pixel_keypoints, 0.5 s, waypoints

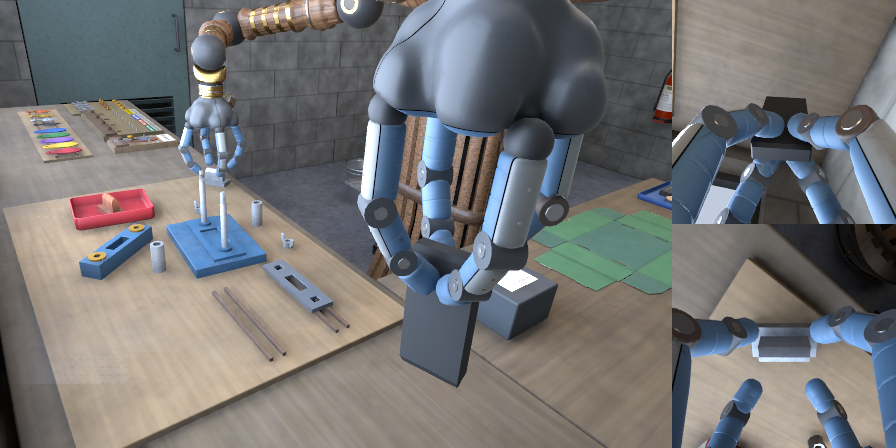R -321 -157 1259, -7 90 44, 50 41 -76, 67, tips 0 -43 179, 44 0 179, 0 44 179, -44 0 179. L 80 30 336, -7 89 45, 99 -1 16, 17, tips 0 19 178, 17 3 177, -4 -18 178, -19 -4 177. Base. Camera 1362, 7 -90 -44

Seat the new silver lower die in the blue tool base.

R376356509377419495381426523t500524500i477500500m500474500r524500500 L646301497626558494597559502t497484491i485486491m515520488r517515489 B500500500
